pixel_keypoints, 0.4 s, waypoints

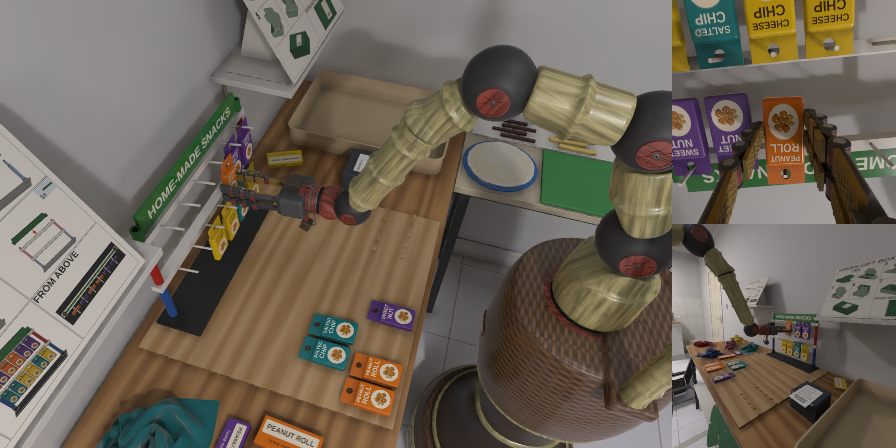R -227 -88 1110, -95 -18 24, -30 69 -66, 46. Base. Camera 1832, 2 -65 -76

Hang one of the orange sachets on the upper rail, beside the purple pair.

R438453507396428506385453510 B499500500
